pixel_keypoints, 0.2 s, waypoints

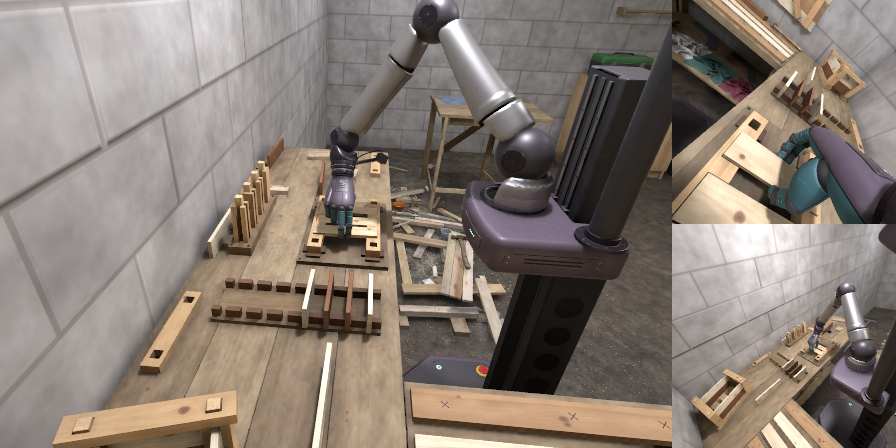R 25 12 1079, -2 86 51, -8 50 -86, 37, tips 15 20 125, 23 72 126, 6 72 125, -10 43 56, -22 42 51. Base. Camera 606, 3 -86 -51

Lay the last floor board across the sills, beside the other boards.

R510447504509502497508514508t501513497i499493499m500494498r500500500l500500500 B500499500
